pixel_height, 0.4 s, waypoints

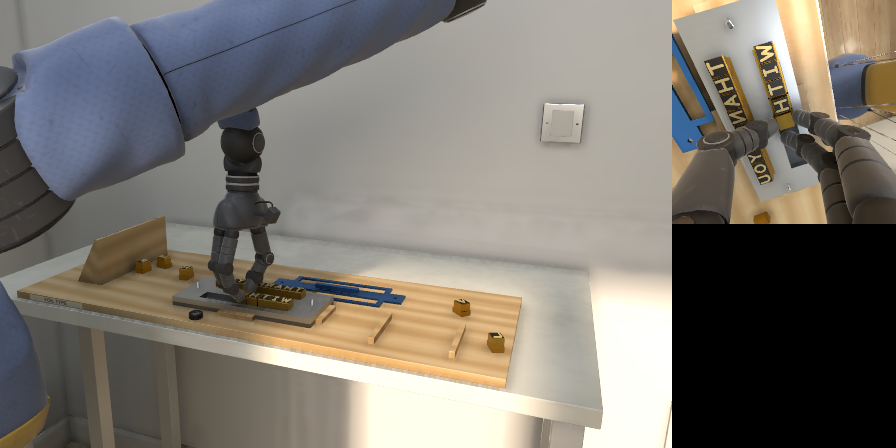R -169 390 1016, -2 99 -10, -65 -9 -76, 9, tips 0 -18 176, 15 19 179, -15 6 177. Base. Camera 447, 0 26 97, 100 -1 0

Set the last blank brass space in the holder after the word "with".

R242287055505500498491t500504499i500494498m500501500 B500500500
